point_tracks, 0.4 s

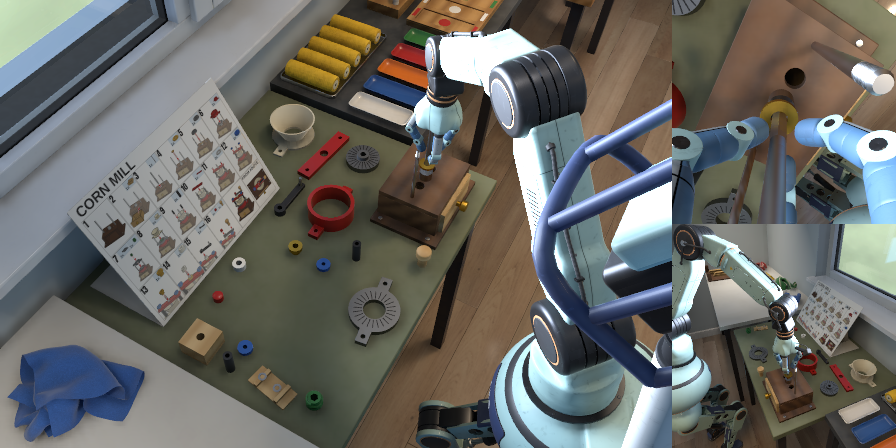R 199 -153 1430, -2 59 81, 86 41 -29, 22, tips 0 -21 146, 15 9 145, -17 9 145. Base. Camera 1190, 0 -62 -78
0: (438.5, 107.5, 1.333)
1: (421.5, 145.4, 1.436)
2: (439.8, 153.2, 1.424)
3: (0.000, -0.021, 0.146)
4: (0.015, 0.009, 0.145)
5: (-0.017, 0.009, 0.145)
base: (0.000, 0.000, 0.000)

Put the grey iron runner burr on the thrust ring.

0: (438.5, 107.4, 1.333)
1: (418.3, 143.9, 1.438)
2: (443.1, 154.5, 1.422)
3: (0.000, -0.027, 0.146)
4: (0.023, 0.013, 0.146)
5: (-0.023, 0.014, 0.146)
